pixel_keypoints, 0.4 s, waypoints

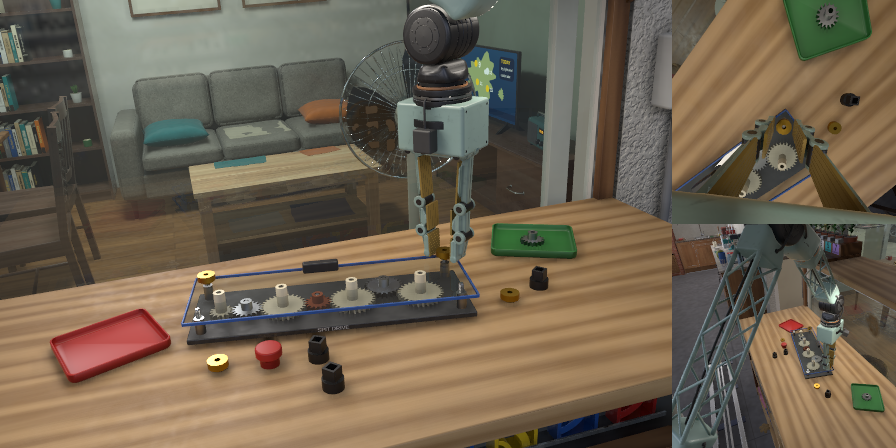R 182 32 1047, 8 93 36, 76 18 -63, 37. Base. Camera 495, -7 -93 -36

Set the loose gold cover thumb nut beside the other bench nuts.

R606426499599518510614538490
